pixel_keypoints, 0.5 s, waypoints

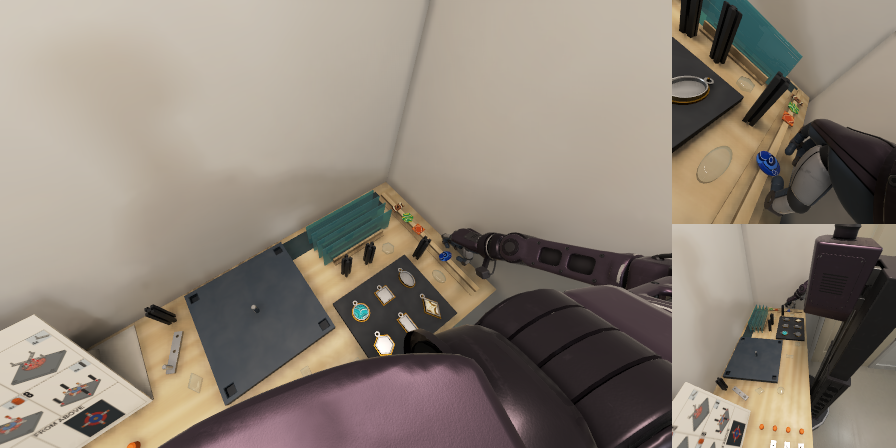R 325 82 734, 0 53 85, -52 -72 46, 18, tips 14 18 91, 14 61 92, 5 37 62, -9 33 55, -18 33 50. Base. Camera 1553, 0 -53 -85

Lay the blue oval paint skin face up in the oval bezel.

R624517537612556530601537534t500500500i500500500m500500500r500500500l501500499 B500500500
